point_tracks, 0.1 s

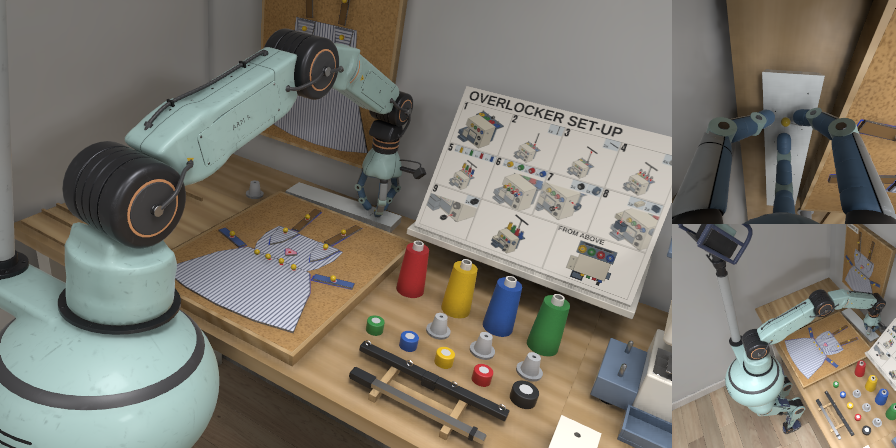R 97 -41 1425, -9 86 50, -82 22 -53, 26, tips 0 -21 147, 18 10 147, -18 10 147. Base. Camera 668, 9 -87 -49
0: (382.3, 160.1, 1.364)
1: (383.1, 204.0, 1.437)
2: (368.1, 207.9, 1.413)
3: (0.000, -0.021, 0.147)
4: (0.018, 0.010, 0.147)
5: (-0.018, 0.010, 0.147)
base: (0.000, 0.000, 0.000)

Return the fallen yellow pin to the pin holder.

0: (383.6, 160.5, 1.363)
1: (384.4, 204.4, 1.435)
2: (369.3, 208.4, 1.411)
5: (-0.018, 0.010, 0.146)
